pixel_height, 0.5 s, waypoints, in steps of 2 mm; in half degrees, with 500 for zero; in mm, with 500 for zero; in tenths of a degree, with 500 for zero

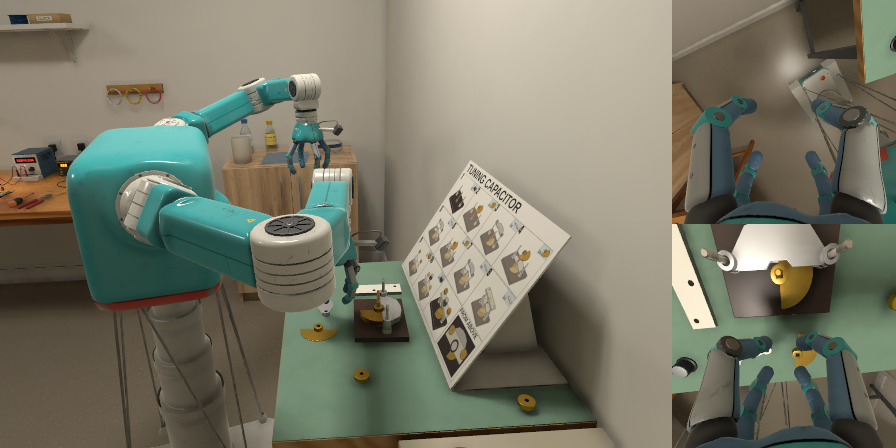R -14 455 742, -1 100 -2, -76 -2 -65, 39, tips 0 -26 122, 27 0 123, 0 26 123, -26 0 123. L -85 326 1196, 0 100 0, 46 0 -89, 80, tips 0 46 123, 47 0 124, 0 -47 124, -47 0 124. Base. Camera 1376, -1 39 92, 100 3 0

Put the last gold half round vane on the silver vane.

R315315441501498500499t500500500i500500499m500500500r500500500 L309167524500500500501t500500500i501500500m500499500r499500500 B499500500
